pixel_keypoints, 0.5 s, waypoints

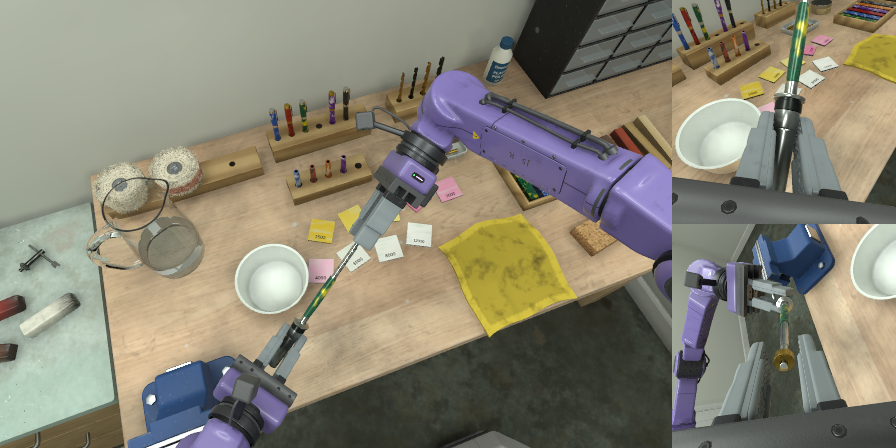R 39 15 616, -55 81 18, -12 -29 95, 27. L -69 173 651, 41 -57 71, 82 57 -3, 19. Camera 818, -2 -45 -89

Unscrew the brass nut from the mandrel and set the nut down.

R576408499528518520525511478 L408774498458677499448664498
